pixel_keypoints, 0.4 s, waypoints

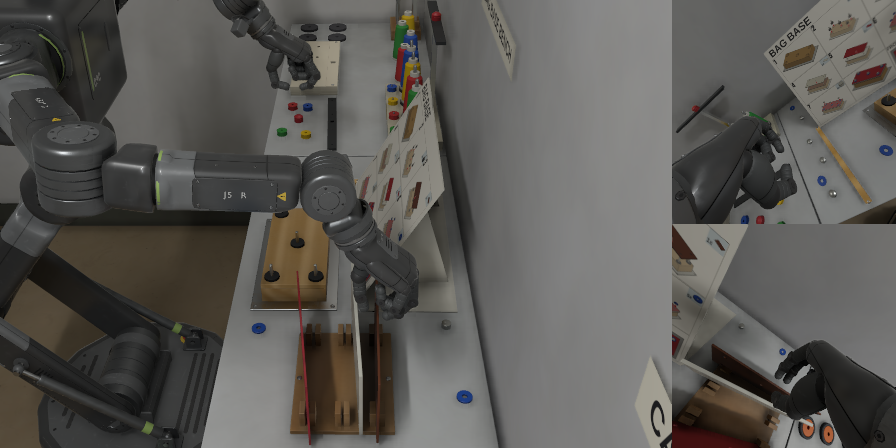R 58 116 1041, -18 80 58, 98 16 8, 17, tips 15 29 124, 24 61 125, 6 62 125, -10 40 66, -21 39 59. L -86 -276 1533, 3 81 58, -100 1 4, 9, tips 18 -30 106, 18 -64 108, 7 -43 74, -10 -41 66, -21 -39 60. Base. Camera 862, -2 -81 -58

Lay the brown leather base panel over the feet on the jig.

R565524504535620504558626503t500502501i500501500m500499500r500500500l499500500 L454216501450299501467299501i501500500m500500500r500500499l500500500 B500500500
